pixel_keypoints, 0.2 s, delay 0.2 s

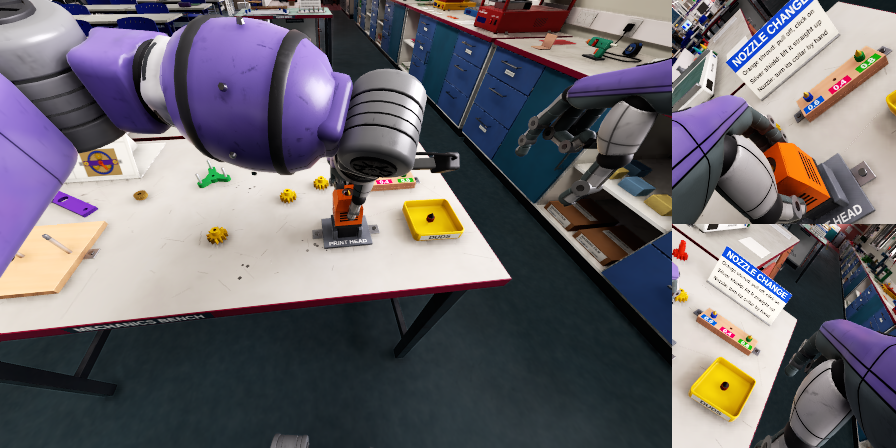R 260 -69 286, -1 59 81, -12 -80 59, 49, tips 15 3 124, 15 91 126, 6 44 74, -10 41 66. L 25 -40 422, -9 64 76, 12 77 -63, 44, tips 15 -20 124, 24 -78 125, 6 -78 125, -10 -44 55. Camera 377, 0 -66 -75

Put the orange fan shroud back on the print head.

R814246506728448499688389508t501500500i500500500m499500500r500500500 L523392538513490541510462517t506454481i498525494m499523492r500500500
